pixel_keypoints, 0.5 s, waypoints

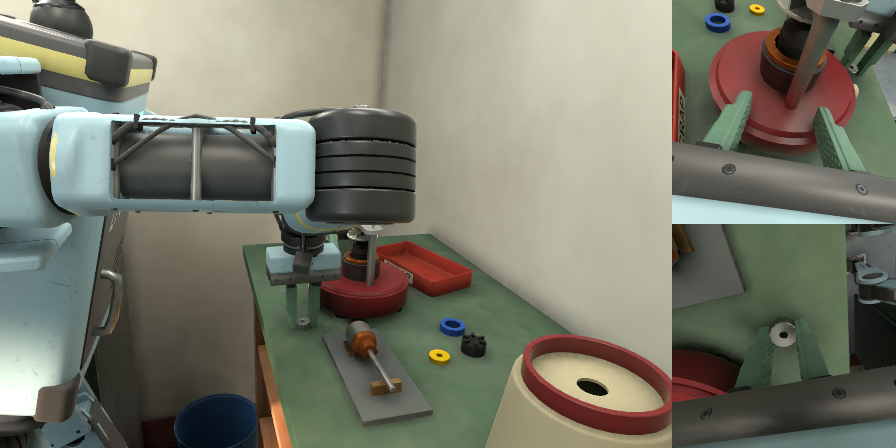R -55 155 780, -3 95 30, -96 5 -27, 22. L 35 57 933, 14 70 -70, -98 2 -17, 60. Base. Camera 399, 3 -95 -30

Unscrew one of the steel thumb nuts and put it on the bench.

R468537500483636502449642497 L508484501497549504537547503 B500500500
